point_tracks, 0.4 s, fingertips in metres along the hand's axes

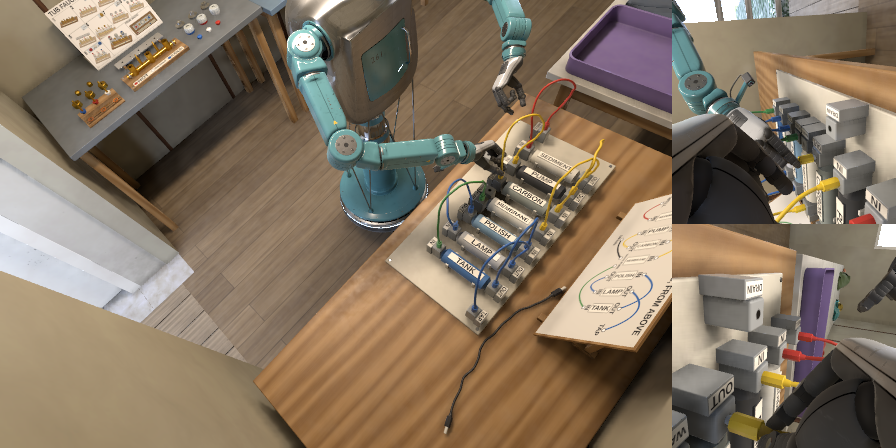R 499 -166 1171, 75 61 24, 55 -79 29, 0, tips 15 36 125, 16 53 126, 7 44 70. L 555 -361 1194, 54 82 16, 82 -56 13, 18, tips 15 -24 124, 15 -70 125, 7 -43 74. Base. Camera 1147, -20 -46 -87
0: (474.1, 141.6, 1.142)
1: (499.1, 170.5, 1.168)
2: (501.9, 165.6, 1.174)
3 thumb: (0.015, 0.036, 0.125)
4 index: (0.016, 0.053, 0.126)
5 middle: (0.007, 0.044, 0.070)
10: (496.8, 71.0, 1.174)
11: (519.9, 102.4, 1.196)
12: (510.7, 108.8, 1.191)
13 thumb: (0.015, -0.024, 0.124)
14 index: (0.015, -0.070, 0.125)
15 middle: (0.007, -0.043, 0.074)
base: (0.000, 0.000, 0.000)

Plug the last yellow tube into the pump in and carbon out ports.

0: (473.4, 144.3, 1.148)
1: (498.2, 173.0, 1.175)
2: (501.0, 168.1, 1.181)
3 thumb: (0.016, 0.048, 0.121)
4 index: (0.018, 0.040, 0.121)
5 middle: (0.007, 0.044, 0.065)
10: (496.8, 71.0, 1.174)
11: (519.9, 102.4, 1.196)
12: (510.6, 108.9, 1.191)
13 thumb: (0.015, -0.024, 0.125)
15 middle: (0.007, -0.044, 0.074)
